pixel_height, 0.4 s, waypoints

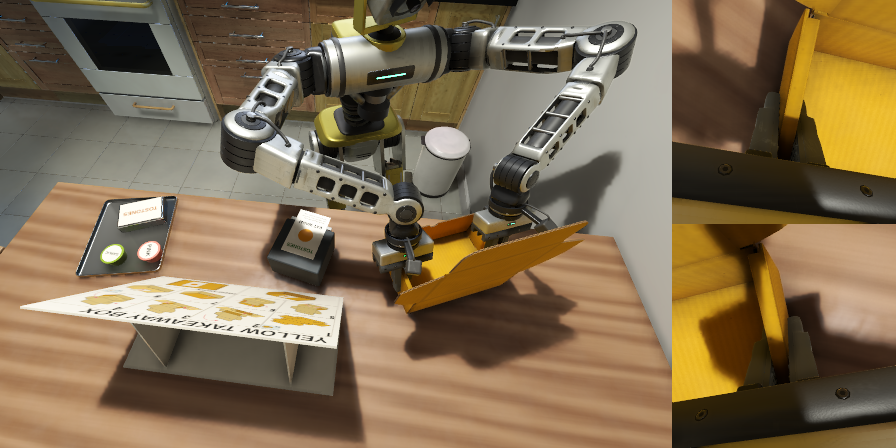R 147 622 238, 11 93 -36, -96 0 -28, 9. L 366 620 309, 10 93 -36, -96 0 -27, 10. Base. Camera 660, 1 85 53, 100 -1 0

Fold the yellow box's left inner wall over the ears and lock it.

R400282035501500498491 L491255035500500500498 B500500500
